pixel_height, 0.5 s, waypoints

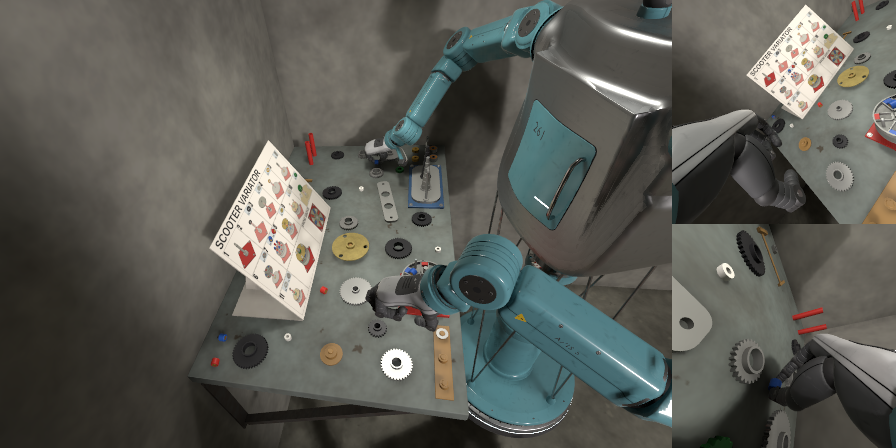R 64 734 1098, 4 88 48, -96 -10 26, 2, tips 15 34 124, 16 58 126, 7 44 67. L 49 534 313, 0 100 0, 91 0 -42, 26, tips 16 -18 107, 16 -75 107, 6 -44 74. Base. Camera 757, -8 69 72, 99 12 0

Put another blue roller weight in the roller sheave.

R377153082496485500498t500508498i501493498m500500496 L401319223t500501500i500500500m500500500 B500500500
